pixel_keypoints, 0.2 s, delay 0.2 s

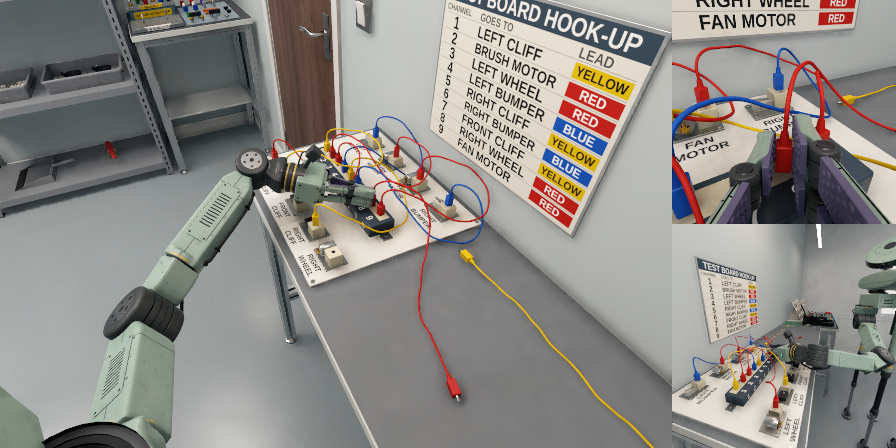R 64 -65 860, 98 21 5, -10 66 -75, 12. Base. Camera 593, -4 -75 -66

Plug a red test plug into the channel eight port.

R474436498529445503528462494 B500500500
